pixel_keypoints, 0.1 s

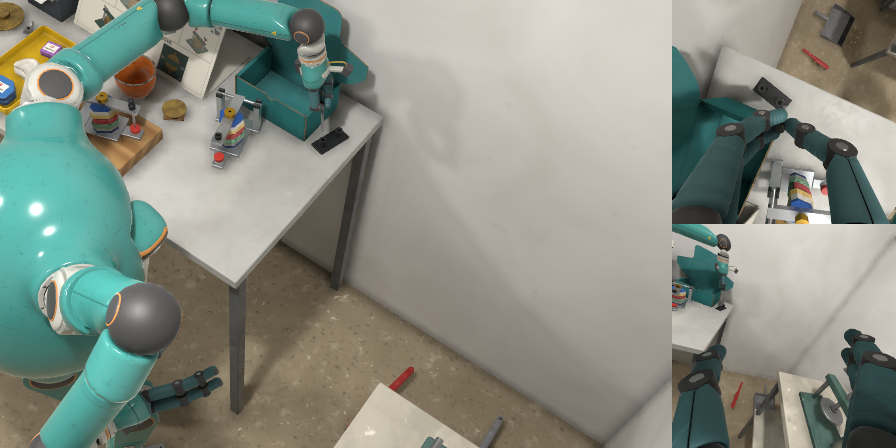R -239 219 1378, 71 -48 51, 67 24 -71, 126, tips 0 -75 146, 12 74 147, -12 74 147. L -32 -268 1957, 11 56 82, -24 82 -53, 0, tips 0 9 145, 12 -4 146, -12 -12 147. Base. Camera 1629, 10 -56 -83

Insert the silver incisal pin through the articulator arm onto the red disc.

R286771500 L454261484460326483464317483t500493497i500502500m500509496 B500500500
